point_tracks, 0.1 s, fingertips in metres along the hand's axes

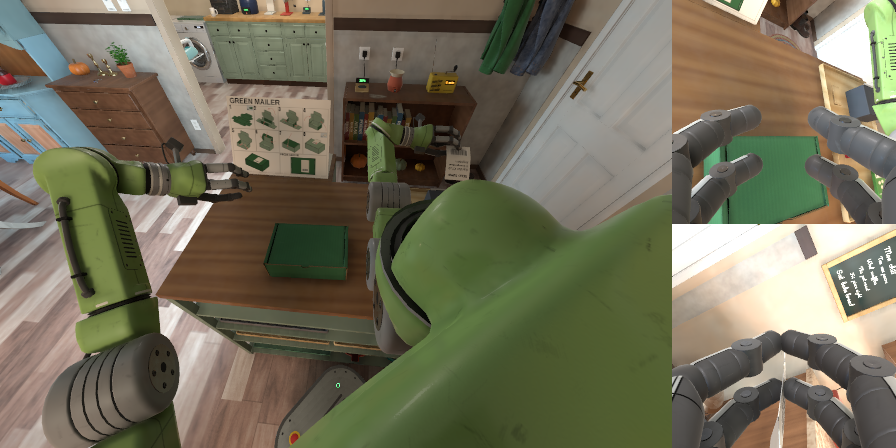R 391 -261 730, 99 14 2, 5 -25 -97, 0, tips 18 -8 146, 18 5 146, -18 6 146, -18 -7 146. L -233 -94 543, 60 -7 80, 76 -26 -60, 29, tips 19 23 146, 18 -23 146, -18 -22 146, -18 23 146. Base. Head -45 50. Camera 1526, 0 -64 -77
0: (418.7, 137.6, 0.728)
1: (453.2, 144.7, 0.740)
2: (456.7, 141.0, 0.720)
3 thumb: (0.018, -0.008, 0.146)
4 index: (0.018, 0.005, 0.146)
5 middle: (-0.018, 0.006, 0.146)
6 ring: (-0.018, -0.007, 0.146)
10: (182.1, 180.3, 0.447)
11: (244.0, 180.3, 0.528)
12: (233.7, 187.7, 0.557)
13 thumb: (0.019, 0.023, 0.146)
14 index: (0.018, -0.023, 0.146)
15 middle: (-0.018, -0.022, 0.146)
16 ring: (-0.018, 0.023, 0.146)
base: (0.000, 0.000, 0.000)
head: (-0.785, 0.874)

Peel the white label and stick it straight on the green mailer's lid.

0: (420.8, 130.6, 0.710)
1: (456.2, 138.0, 0.722)
2: (459.8, 134.1, 0.702)
3 thumb: (0.018, -0.005, 0.144)
4 index: (0.018, 0.002, 0.145)
5 middle: (-0.018, 0.001, 0.145)
6 ring: (-0.018, -0.002, 0.144)
10: (175.7, 170.8, 0.429)
11: (240.8, 172.3, 0.510)
12: (230.3, 180.4, 0.540)
14 index: (0.018, -0.023, 0.147)
15 middle: (-0.018, -0.023, 0.147)
head: (-0.783, 0.874)
